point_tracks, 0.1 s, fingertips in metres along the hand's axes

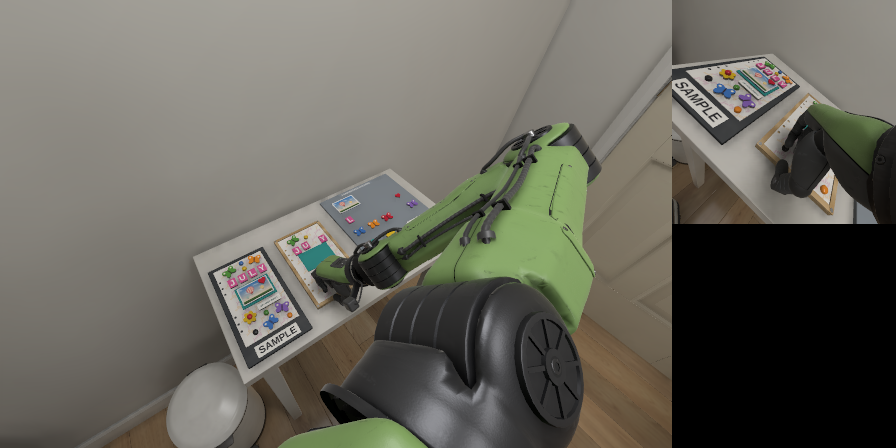R -12 167 676, -3 71 70, -74 -49 46, 12, tips 18 28 106, 17 66 108, 7 44 74, -10 40 66. Base. Head -51 48. Camera 624, 0 -67 -75
0: (331.0, 262.0, 0.592)
1: (334.8, 297.3, 0.669)
2: (324.9, 289.3, 0.684)
3 thumb: (0.018, 0.028, 0.106)
4 index: (0.017, 0.066, 0.108)
5 middle: (0.007, 0.044, 0.074)
6 ring: (-0.010, 0.040, 0.066)
base: (0.000, 0.000, 0.000)
head: (-0.893, 0.841)

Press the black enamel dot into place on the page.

0: (332.1, 262.6, 0.593)
1: (335.6, 297.9, 0.669)
2: (325.9, 289.7, 0.684)
3 thumb: (0.017, 0.028, 0.106)
4 index: (0.017, 0.066, 0.107)
head: (-0.891, 0.841)
